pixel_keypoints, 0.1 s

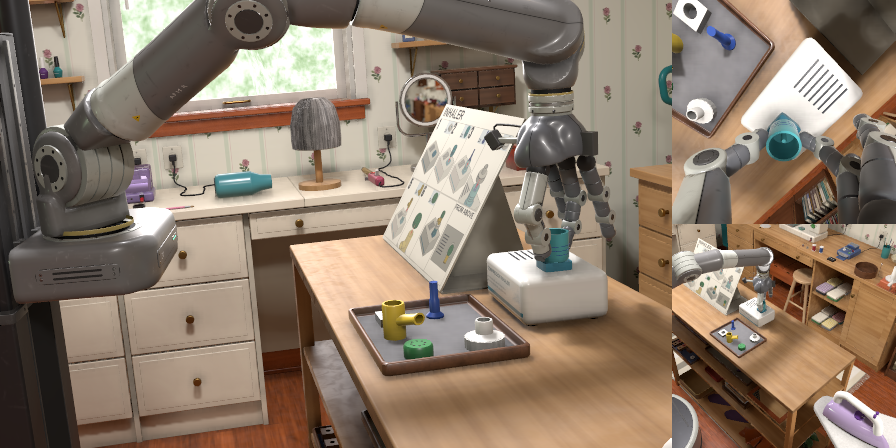R 304 21 1202, 8 97 22, 70 -21 69, 38, tips 0 -32 175, 30 98 175, 0 29 177, -30 99 175. Base. Camera 399, -8 -98 -20

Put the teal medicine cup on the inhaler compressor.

R714385499703520497727505500t500497500i500500500m500503500r500499500 B500500500
